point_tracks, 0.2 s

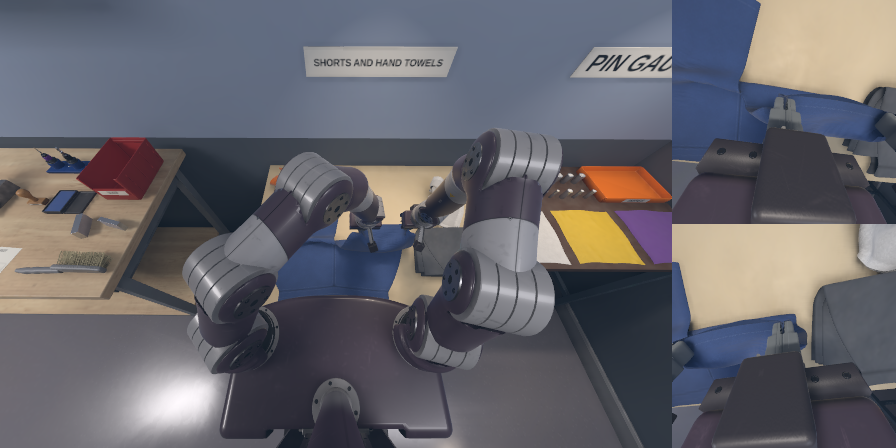R 253 6 790, 0 19 98, 100 -1 0, 4. L 91 9 788, 1 20 98, 100 0 -1, 4. Base. Head 0 58. Camera 1622, 0 -53 -85
0: (419.6, 217.2, 0.672)
1: (403.5, 224.6, 0.790)
2: (410.3, 224.6, 0.790)
10: (364.9, 217.9, 0.671)
11: (364.2, 225.6, 0.788)
12: (357.4, 225.6, 0.788)
base: (0.000, 0.000, 0.000)
head: (-0.002, 1.013)

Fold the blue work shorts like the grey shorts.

0: (419.7, 208.6, 0.671)
1: (403.4, 217.3, 0.789)
2: (410.6, 217.3, 0.789)
10: (364.9, 209.3, 0.671)
11: (363.6, 218.2, 0.788)
12: (357.9, 218.2, 0.788)
